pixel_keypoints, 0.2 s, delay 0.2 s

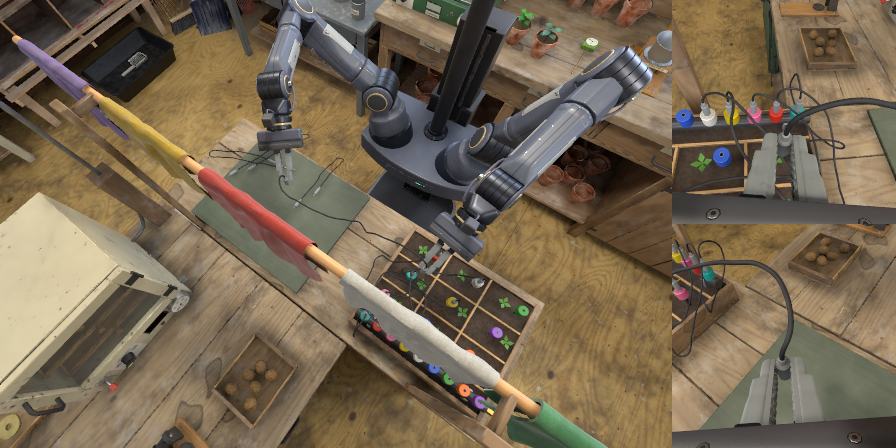R -135 -127 842, 8 95 30, -100 8 3, 11. L 212 98 730, -54 75 38, -69 -66 31, 11. Base. Camera 1018, -5 -38 -92

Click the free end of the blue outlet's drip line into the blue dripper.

R444360498454428499446429498 L627505500588558498594567502 B502602501
